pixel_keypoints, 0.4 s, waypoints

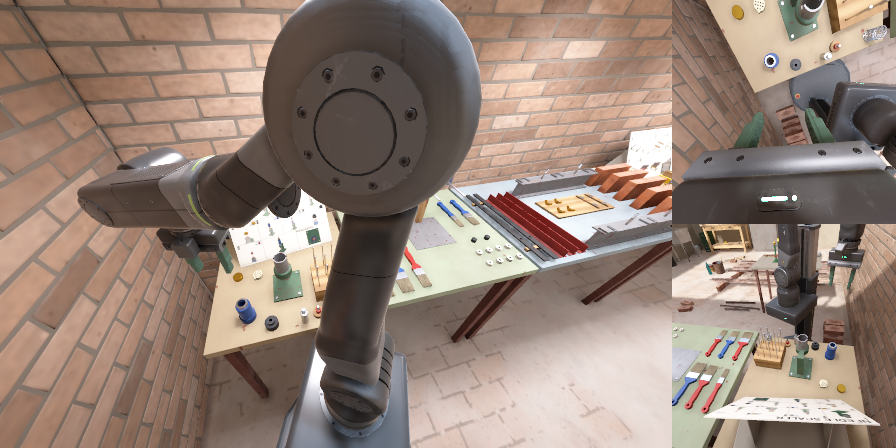R -274 94 500, 0 76 65, 100 3 -4, 59. Base. Camera 768, 0 -75 -66

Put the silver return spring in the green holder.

R390464796389518743418513768 B500500500
